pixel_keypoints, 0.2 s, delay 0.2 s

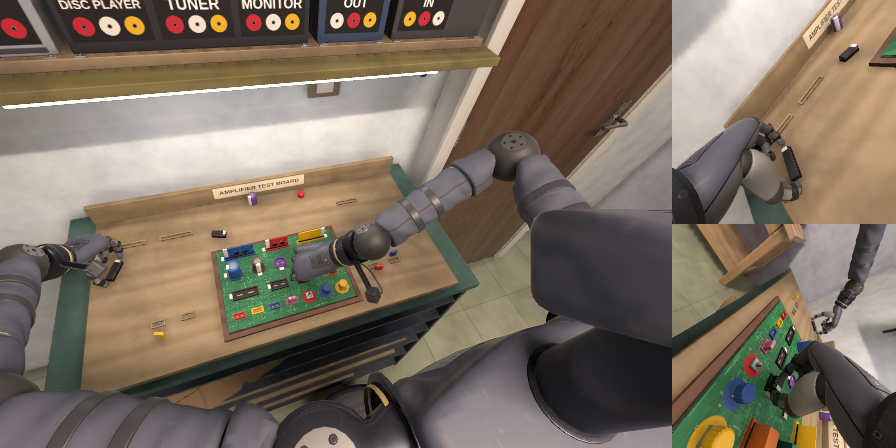R -78 120 771, -30 26 92, -92 20 -35, 9, tips 17 30 124, 15 61 125, 7 45 62, -10 43 56, -22 42 51. L -522 102 747, -11 59 80, -4 80 -60, 41, tips 15 -8 124, 15 -85 125, 6 -43 74, -10 -41 66, -21 -40 59. Camera 739, 11 -61 -78

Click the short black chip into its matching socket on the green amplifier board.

R476564499470570498462575503t500513497i502487495m500500500r500500500l500500500 L250521500272579503281549497t500500500i500500500r500500500l499500500
